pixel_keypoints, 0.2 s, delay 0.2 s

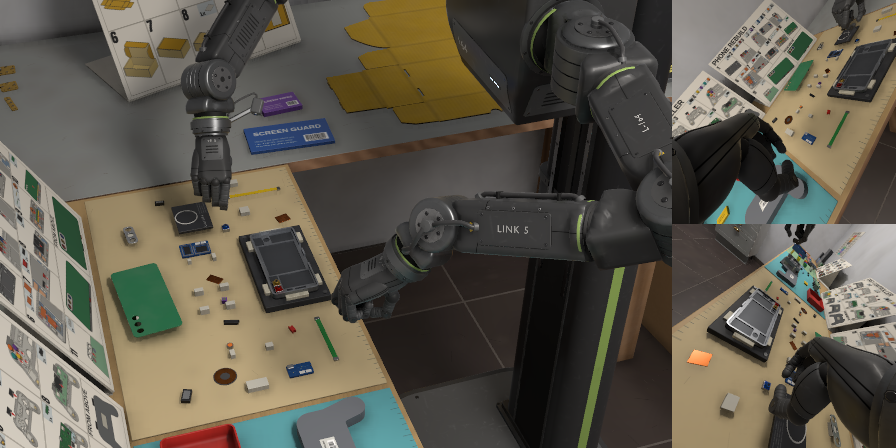R -185 -33 1737, 1 79 62, 7 61 -79, 5, tips 15 26 90, 15 50 91, 5 37 62, -8 34 55, -18 33 50. L 37 125 1405, 0 79 61, 100 5 -7, 4, tips 14 -27 91, 15 -51 92, 5 -36 62, -8 -34 55, -18 -33 50. Base. Camera 1084, 0 -79 -61

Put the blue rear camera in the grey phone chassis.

R380397500385480501386496499t500500501i499504501m500500500r500500500l500500501 L528535499535639500520638499t500500500i500501500m500500500r500500500l500500500 B500500500
